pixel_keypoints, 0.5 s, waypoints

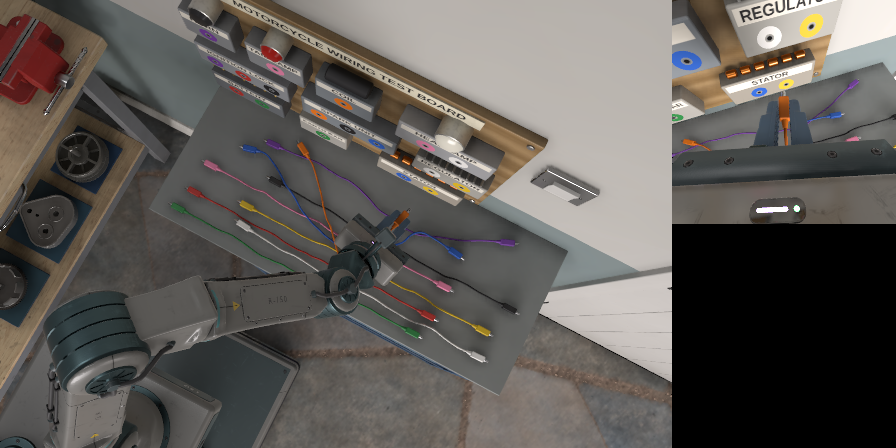R 108 -4 1128, 52 -48 71, 75 66 -10, 11. Base. Camera 1335, 0 -16 -99

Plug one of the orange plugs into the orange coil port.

R472492415499422420511432421
